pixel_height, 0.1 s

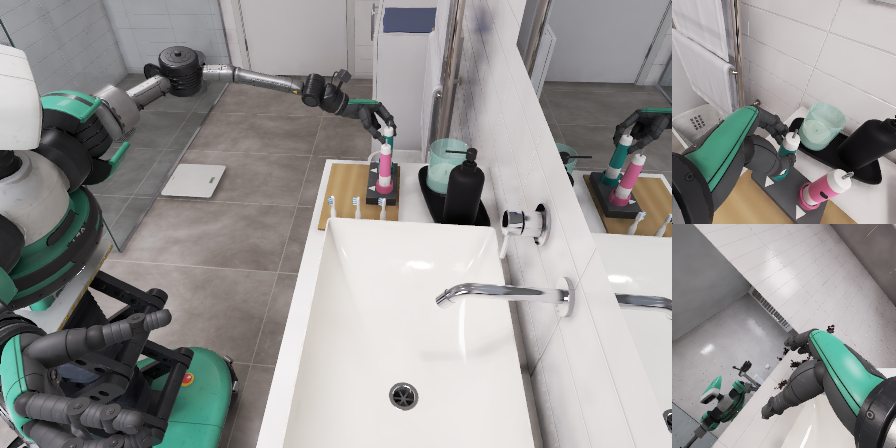R -169 338 196, 99 -1 17, 16 -22 -96, 96, tips 15 -12 123, 21 106 124, 4 106 125, -13 107 122, -28 104 102. L 109 657 1039, 54 67 -50, -68 0 -74, 20, tips 15 -29 124, 23 -64 126, 6 -63 125, -10 -43 56, -22 -42 51. Base. Camera 791, -2 68 73, 100 4 0

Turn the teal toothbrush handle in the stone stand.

R144366453 L386135134500519500485t503477493i499513496m499509496r500500500l500500500 B500500500
